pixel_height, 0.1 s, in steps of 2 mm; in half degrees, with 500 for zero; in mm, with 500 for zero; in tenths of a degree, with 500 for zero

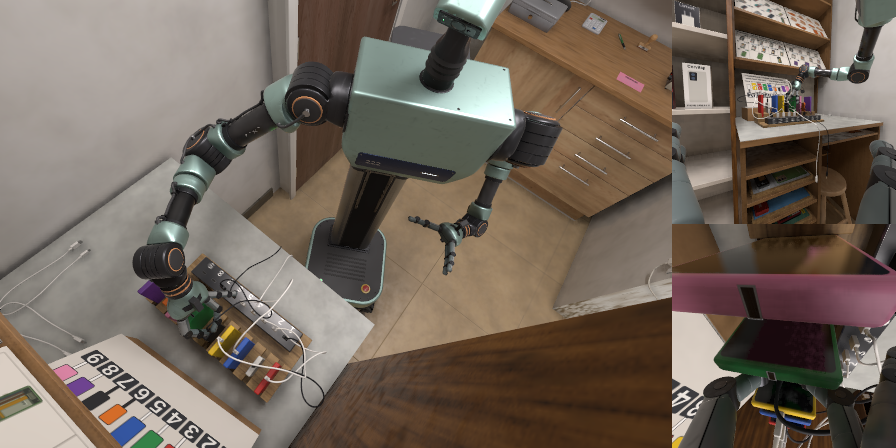R -213 845 102, 27 86 -44, 57 22 79, 47, tips 0 -10 144, 12 104 128, -12 6 143. L 396 901 375, -88 -20 -43, -45 5 89, 126, tips 0 96 132, 12 -103 128, -12 -103 128. Base. Camera 1848, 11 90 43, 99 -12 0

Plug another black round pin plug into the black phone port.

R207328497502500500483t500522488i500500500m500488494 L425243474500500500500t500500500i500500500m500500500 B500500500
